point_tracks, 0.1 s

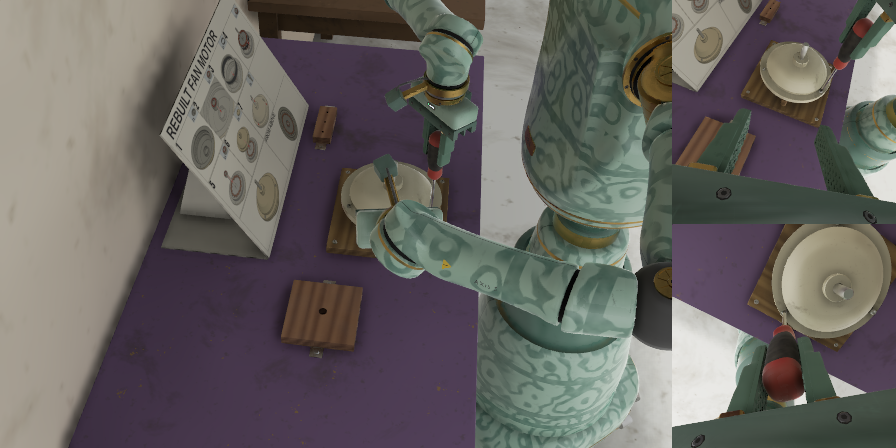R 166 -119 1307, -1 68 73, -57 -60 56, 26. L 80 -8 1143, -3 -12 99, 100 -4 3, 60. Base. Camera 1090, 0 -68 -73
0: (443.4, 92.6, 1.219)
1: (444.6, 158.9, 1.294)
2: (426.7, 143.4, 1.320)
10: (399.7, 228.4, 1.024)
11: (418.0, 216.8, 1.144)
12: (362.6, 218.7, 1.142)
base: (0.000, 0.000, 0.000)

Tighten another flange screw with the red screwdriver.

0: (443.7, 93.1, 1.222)
1: (436.7, 155.5, 1.303)
2: (434.8, 147.2, 1.317)
10: (399.4, 228.5, 1.024)
11: (417.8, 216.9, 1.144)
12: (362.4, 218.7, 1.142)
